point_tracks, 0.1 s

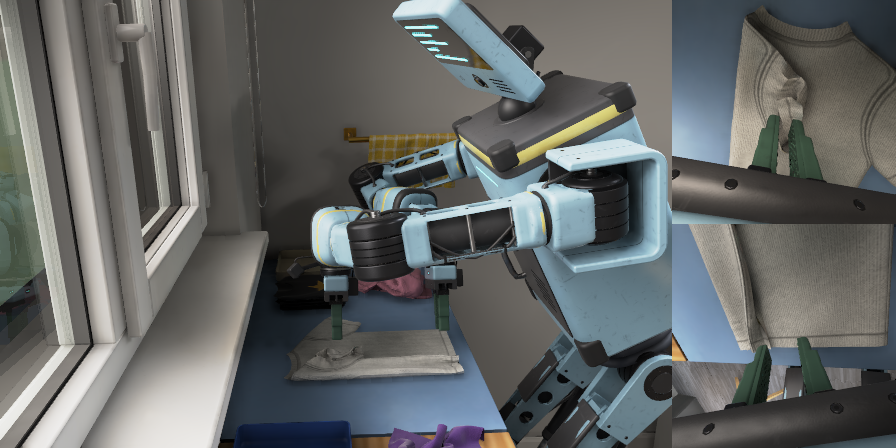R 221 208 1299, 3 100 -7, -2 7 100, 29. L 2 222 1275, 2 100 4, -1 -4 100, 12. Base. Camera 1416, -3 -95 -30
0: (438.7, 265.2, 1.307)
1: (443.5, 324.0, 1.274)
2: (439.1, 321.8, 1.323)
10: (334.7, 273.2, 1.270)
11: (336.0, 329.9, 1.291)
12: (336.2, 333.3, 1.259)
base: (0.000, 0.000, 0.000)

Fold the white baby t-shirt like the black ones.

0: (438.9, 263.9, 1.310)
1: (443.2, 322.8, 1.282)
2: (438.8, 319.7, 1.331)
10: (335.2, 278.9, 1.246)
11: (336.6, 335.5, 1.272)
12: (336.9, 339.5, 1.244)
